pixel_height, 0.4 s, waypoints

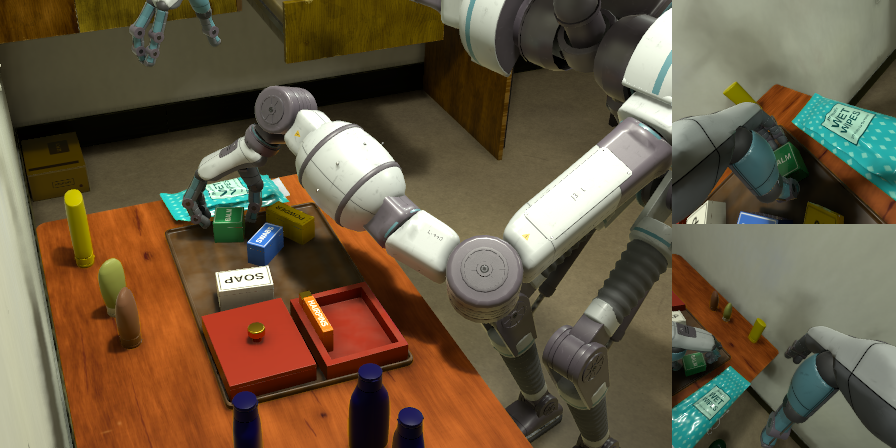R -294 680 1614, 0 100 0, -80 0 -60, 119, tips 21 -14 152, 30 130 154, 6 130 155. L -201 922 1408, 0 100 0, 100 0 2, 64, tips 21 -16 153, 30 -101 154, 5 -100 154. Base. Camera 972, 0 56 83, 100 0 0

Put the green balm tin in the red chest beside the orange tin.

R180046292 L227213050500500500486t500493500i500508500m501508500 B500500500
